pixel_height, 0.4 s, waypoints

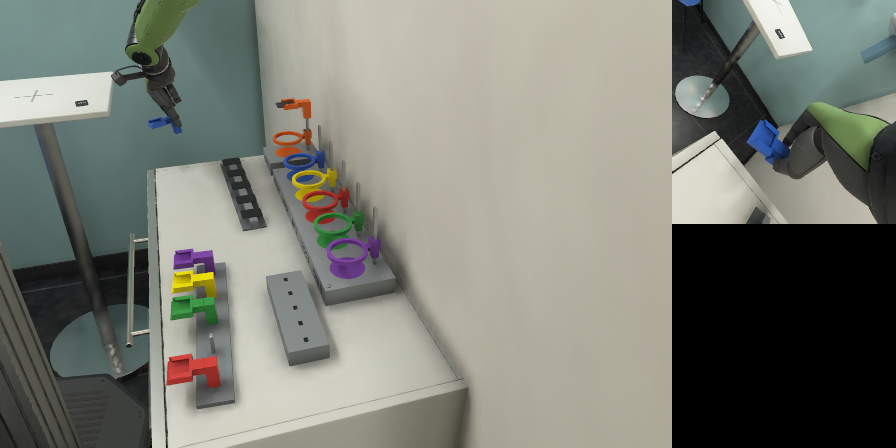R -372 494 1209, 33 94 6, -47 11 87, 6, tips 16 32 124, 16 60 125, 7 45 63, -10 42 56. Base. Camera 602, 0 54 84, 100 0 0

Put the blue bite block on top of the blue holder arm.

R175119107500500500494t501512497i502489496m500500500r500500500 B500500383
